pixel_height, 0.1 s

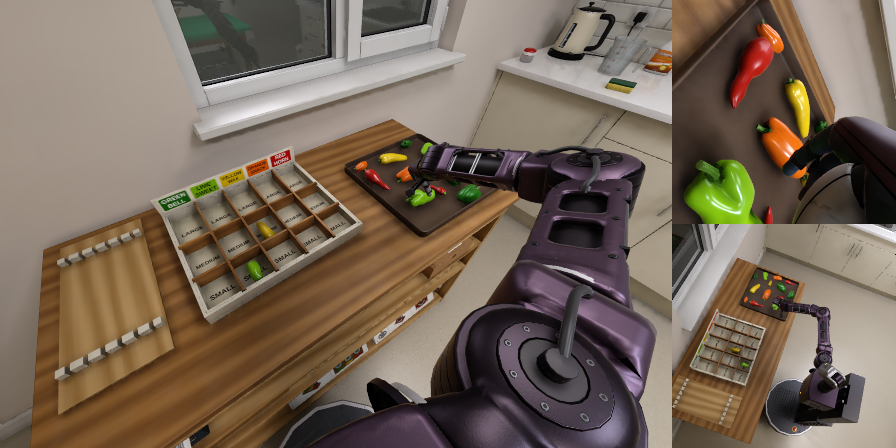R 252 498 585, 43 89 16, -36 0 93, 40, tips 13 4 105, 12 76 106, 5 37 62, -9 34 55, -18 33 50. Base. Head -34 49. Camera 586, 0 75 66, 100 0 0

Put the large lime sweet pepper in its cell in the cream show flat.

R421186075500499500504t500497500i500503500m500500500r500501499l499500500 B500500500
